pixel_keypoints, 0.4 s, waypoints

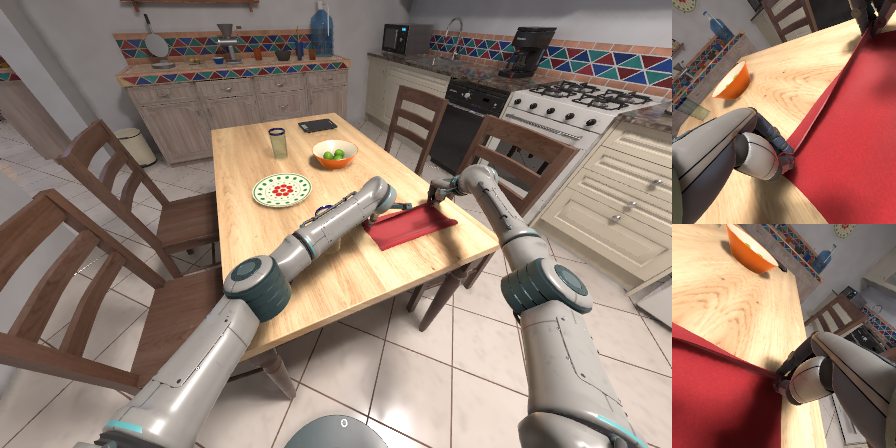R 354 -80 829, -3 63 78, -16 -77 62, 0, tips 16 43 123, 21 55 121, 4 50 124, -12 48 119, -28 50 106. L 116 -5 762, 1 72 70, 2 70 -72, 0, tips 15 -42 123, 21 -54 121, 4 -49 124, -12 -48 120, -27 -50 106. Camera 539, 0 -73 -69

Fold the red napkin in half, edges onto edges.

R607427500595468501591458512t499483499i499513502m500517500r500516500l500520502 L536452501533498501531486515t500515499i500486502m500482499r500479502l499482502
